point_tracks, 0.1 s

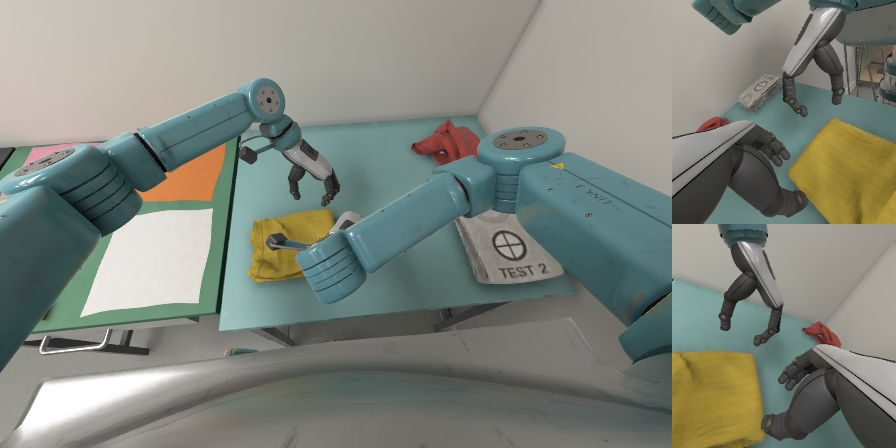R 4 41 529, -17 39 90, 53 -74 42, 48, tips 15 16 125, 21 78 126, 4 79 126. L -57 -61 586, -14 62 77, -99 -16 -5, 48, tips 15 -15 124, 21 -78 126, 4 -79 126. Base. Head -6 60. Camera 577, 0 -50 -87
0: (349.9, 219.8, 0.421)
1: (327.9, 255.8, 0.515)
2: (345.2, 230.7, 0.543)
3: (0.015, 0.016, 0.125)
4: (0.021, 0.078, 0.126)
5: (0.004, 0.079, 0.126)
10: (314.3, 152.9, 0.493)
11: (295.5, 193.8, 0.584)
12: (324.8, 198.7, 0.587)
13: (0.015, -0.015, 0.124)
14: (0.021, -0.078, 0.126)
15: (0.004, -0.079, 0.126)
base: (0.000, 0.000, 0.000)
head: (-0.105, 1.049)

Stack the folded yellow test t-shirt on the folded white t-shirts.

0: (352.5, 222.2, 0.427)
1: (327.3, 255.4, 0.521)
2: (348.4, 233.8, 0.549)
4: (0.021, 0.079, 0.126)
10: (324.4, 155.9, 0.499)
11: (303.1, 195.5, 0.589)
12: (332.0, 201.3, 0.593)
13: (0.015, -0.016, 0.125)
